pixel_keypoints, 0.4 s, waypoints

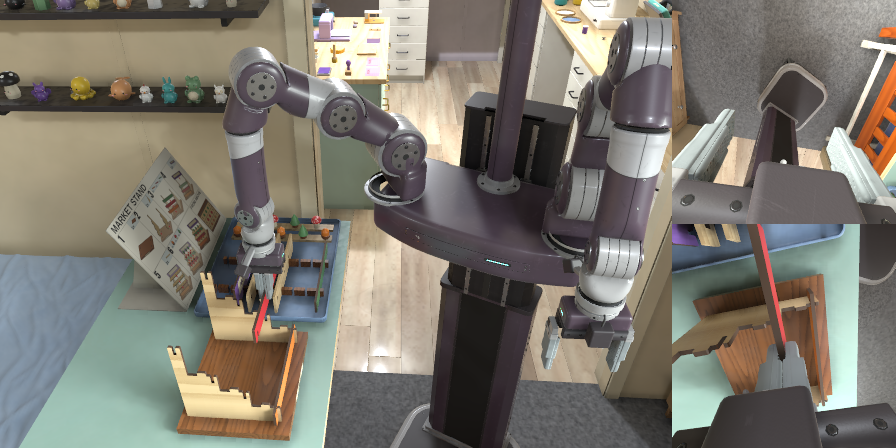R -158 151 1271, 3 81 58, 99 3 -10, 5. L 402 224 933, 4 81 59, -100 -2 9, 94. Base. Camera 1054, -4 -81 -59

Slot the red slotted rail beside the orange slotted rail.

R412578452415641454423641455 L757622500 B500500500
